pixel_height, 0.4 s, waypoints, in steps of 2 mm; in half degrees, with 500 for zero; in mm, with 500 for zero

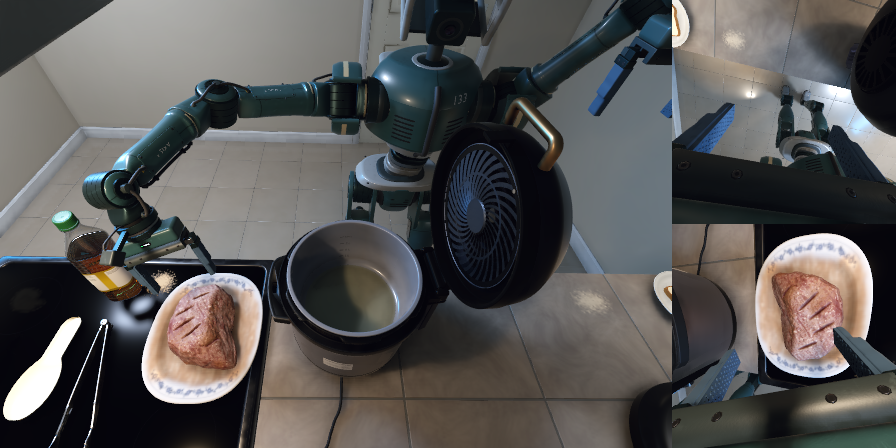R -289 564 338, 31 92 -22, -94 26 -24, 110. L 480 248 470, 0 100 0, -100 0 0, 110. Camera 1684, 2 76 65, 100 -3 0

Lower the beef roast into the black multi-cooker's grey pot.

R172290544504526490500 L635106718
